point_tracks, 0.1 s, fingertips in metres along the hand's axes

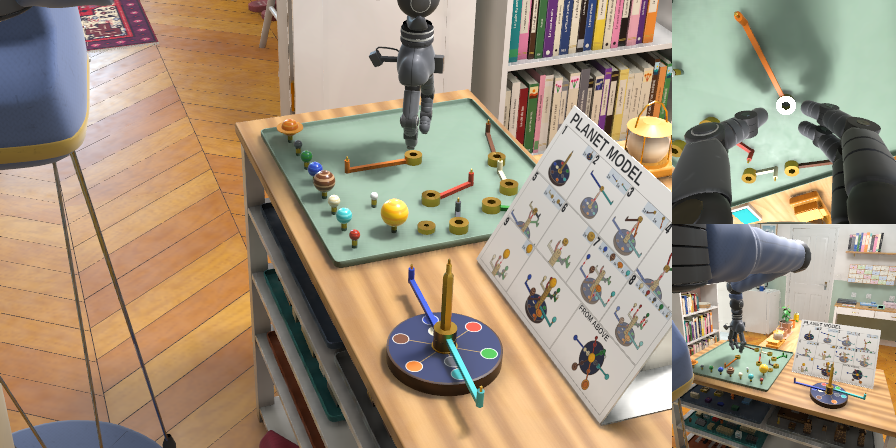R 147 -177 2106, 1 85 53, 21 -52 83, 42, tips 0 -33 177, 15 31 178, -15 31 178. Base. Camera 1047, -1 -85 -53
0: (415.0, 70.0, 2.043)
1: (410.7, 136.3, 2.081)
2: (415.7, 121.6, 2.132)
3 thumb: (0.000, -0.033, 0.177)
4 index: (0.015, 0.031, 0.178)
5 middle: (-0.015, 0.031, 0.178)
base: (0.000, 0.000, 0.000)

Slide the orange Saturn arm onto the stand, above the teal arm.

0: (414.6, 69.6, 2.046)
1: (410.5, 135.6, 2.085)
2: (415.6, 120.9, 2.135)
3 thumb: (0.000, -0.032, 0.177)
